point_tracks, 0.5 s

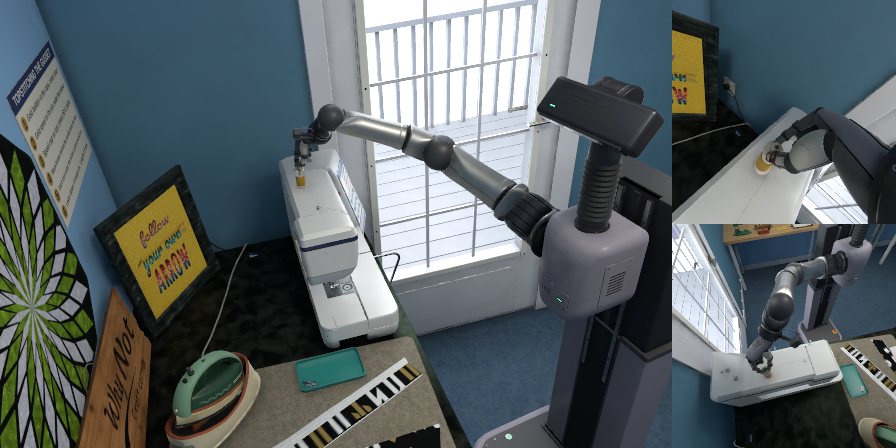R -105 -166 1557, -25 87 42, -39 -49 78, 6, tips 13 26 105, 13 52 106, 6 37 56, -8 35 50. Base. Camera 1127, -10 -82 -57
0: (307.2, 123.7, 1.506)
1: (299.2, 166.0, 1.547)
2: (296.1, 162.3, 1.567)
3: (0.013, 0.026, 0.105)
4: (0.013, 0.052, 0.106)
5: (0.006, 0.037, 0.056)
6: (-0.008, 0.035, 0.050)
base: (0.000, 0.000, 0.000)

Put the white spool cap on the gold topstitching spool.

0: (307.5, 125.6, 1.509)
1: (299.1, 167.3, 1.552)
2: (296.7, 164.4, 1.568)
3: (0.013, 0.033, 0.103)
4: (0.014, 0.045, 0.104)
